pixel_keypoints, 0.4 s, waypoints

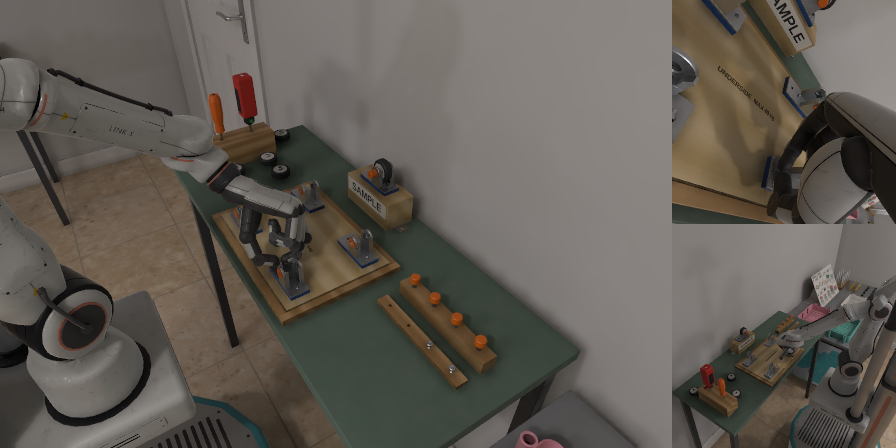R -104 82 915, 13 97 20, 97 -17 20, 0, tips 24 51 155, 26 76 157, 9 64 89, -14 60 80, -31 59 72. Base. Camera 665, -3 -78 -62

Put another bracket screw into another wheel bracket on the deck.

R437469499439561498452558499t500498500i500503500m500500500r500500500l501500500
